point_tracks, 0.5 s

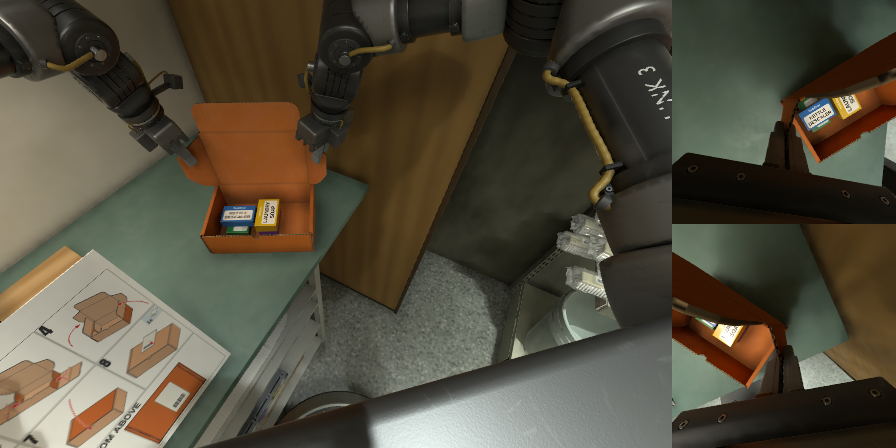R -40 -150 648, -20 44 88, 67 -59 45, 2. L -321 -142 640, 17 43 89, 74 54 -41, 2. Base. Camera 1387, 0 -61 -80
0: (326.4, 113.7, 0.543)
1: (313.5, 157.8, 0.643)
2: (320.6, 152.9, 0.653)
10: (147.6, 116.7, 0.534)
11: (190.7, 160.4, 0.636)
12: (185.3, 155.8, 0.645)
base: (0.000, 0.000, 0.000)

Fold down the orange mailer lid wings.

0: (309.3, 118.9, 0.543)
1: (306.9, 155.1, 0.656)
2: (315.9, 154.1, 0.657)
10: (177.1, 120.0, 0.539)
11: (210.0, 156.1, 0.651)
12: (201.2, 155.4, 0.652)
